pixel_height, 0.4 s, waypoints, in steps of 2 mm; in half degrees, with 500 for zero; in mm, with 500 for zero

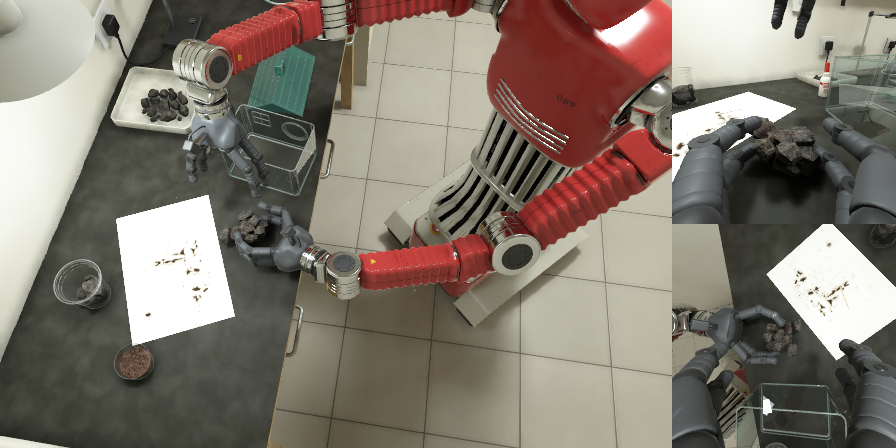R -220 875 514, 3 93 -37, -93 16 33, 124, tips 19 -70 146, 18 70 147, -18 70 146, -18 -70 146. L -194 1009 468, -84 19 51, 53 5 85, 67, tips 18 51 146, 18 -33 147, -18 -39 149, -18 39 149. Camera 1808, -1 90 43, 100 1 0

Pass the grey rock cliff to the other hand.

R228178467500500500501i500501500m500500500r500500500 L250226405500500500501t500500500i500500500m500513499r500486499
